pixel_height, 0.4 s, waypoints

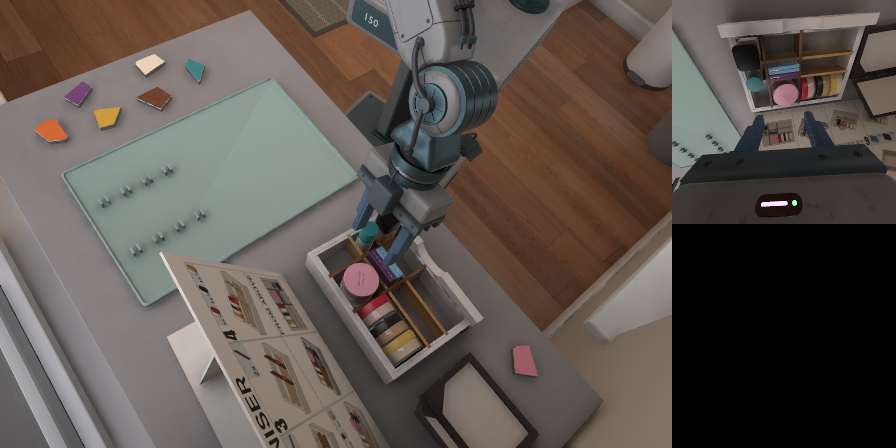R 136 565 274, -16 95 -28, 58 -14 -80, 57. Camera 721, 13 88 46, 99 -14 0

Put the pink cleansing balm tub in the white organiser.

R382223179493468507500
